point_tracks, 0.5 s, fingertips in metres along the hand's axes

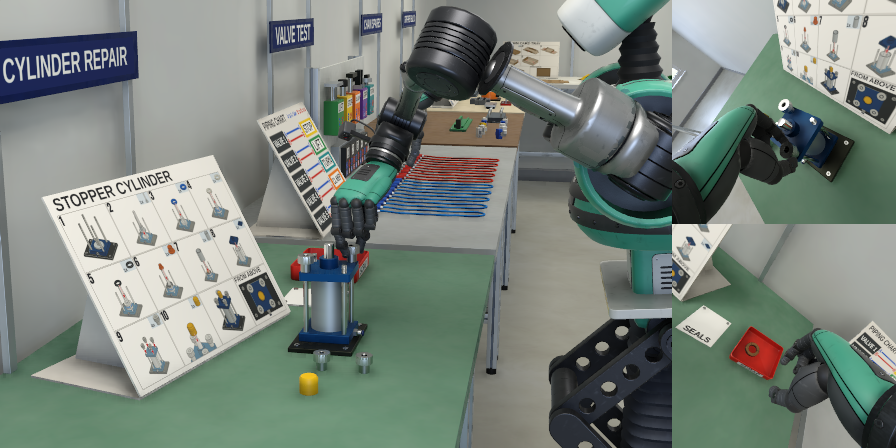R 116 -123 1888, 0 98 21, -98 -5 21, 22, tips 15 22 124, 15 73 126, 7 44 74, -10 40 66, -21 39 59. L 26 37 1564, 0 98 22, 65 -16 74, 9, tips 16 -29 124, 15 -63 125, 7 -45 62, -10 -43 56, -22 -42 51. Base. Camera 525, 0 -98 -22
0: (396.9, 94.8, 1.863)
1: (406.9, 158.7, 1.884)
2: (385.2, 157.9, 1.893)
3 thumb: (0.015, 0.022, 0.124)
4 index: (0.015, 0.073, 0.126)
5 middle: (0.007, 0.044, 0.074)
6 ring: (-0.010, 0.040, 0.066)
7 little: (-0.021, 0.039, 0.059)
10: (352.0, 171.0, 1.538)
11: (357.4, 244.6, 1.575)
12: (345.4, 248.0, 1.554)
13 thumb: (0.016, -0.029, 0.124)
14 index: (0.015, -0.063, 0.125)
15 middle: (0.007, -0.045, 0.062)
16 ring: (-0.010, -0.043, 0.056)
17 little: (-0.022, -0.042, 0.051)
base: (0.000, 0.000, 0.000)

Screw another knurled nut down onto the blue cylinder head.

0: (396.6, 94.8, 1.862)
1: (406.6, 158.7, 1.884)
2: (384.9, 158.0, 1.893)
3 thumb: (0.015, 0.021, 0.124)
4 index: (0.015, 0.072, 0.126)
5 middle: (0.006, 0.044, 0.074)
6 ring: (-0.010, 0.041, 0.065)
7 little: (-0.021, 0.040, 0.058)
10: (349.4, 170.6, 1.538)
11: (355.2, 246.5, 1.561)
12: (343.1, 245.5, 1.567)
13 thumb: (0.018, -0.045, 0.120)
14 index: (0.018, -0.048, 0.120)
15 middle: (0.007, -0.045, 0.063)
